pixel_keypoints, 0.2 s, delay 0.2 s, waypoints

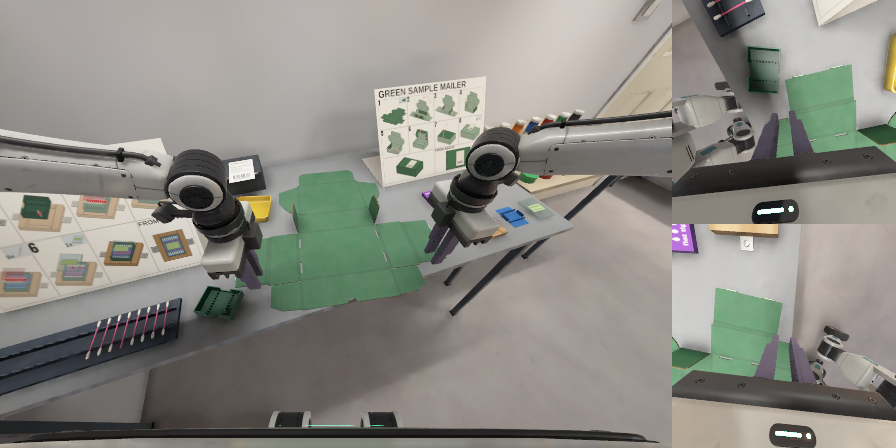R 228 69 521, -1 66 75, 23 73 -64, 20. L -173 115 480, 0 66 75, -8 -75 66, 20. Base. Head 0 48. Camera 495, 0 -67 -74

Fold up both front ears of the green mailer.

R617511516593549512602570512 L402550521421583514418610514 B499500500
